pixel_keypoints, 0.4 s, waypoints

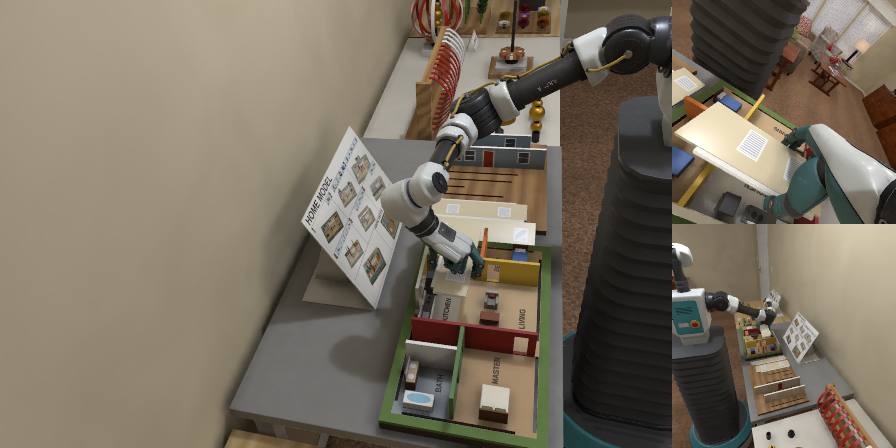R 260 97 1316, 12 72 68, 94 14 -31, 72, tips 15 5 124, 24 92 126, 6 92 125, -10 40 63, -21 38 54. Base. Camera 1078, -12 -77 -62

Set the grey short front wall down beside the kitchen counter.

R617504501598558499633566503t501524499i499489501m500489499r500500501l500500500 B517503536
